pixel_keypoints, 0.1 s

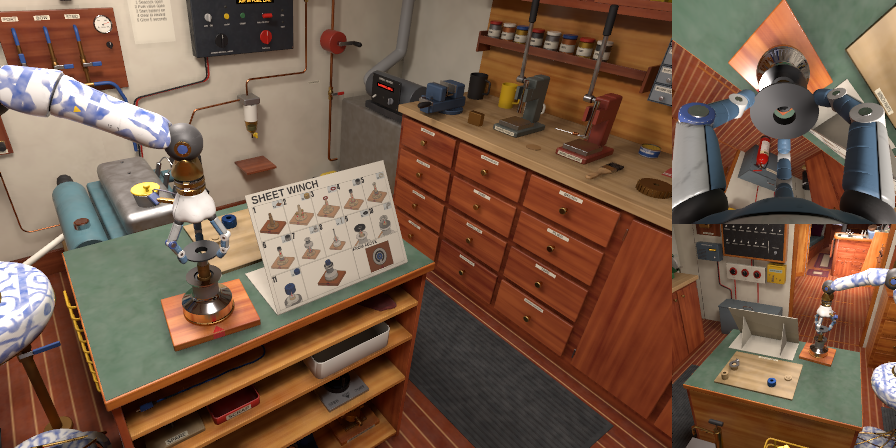R -299 56 1022, -2 85 53, 67 -38 63, 73, tips 0 -44 146, 39 22 147, -39 22 146. Base. Camera 793, 3 -85 -53

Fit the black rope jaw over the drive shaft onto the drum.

R357467500350548505379526496t500511498i486492497m515492497 B500500500
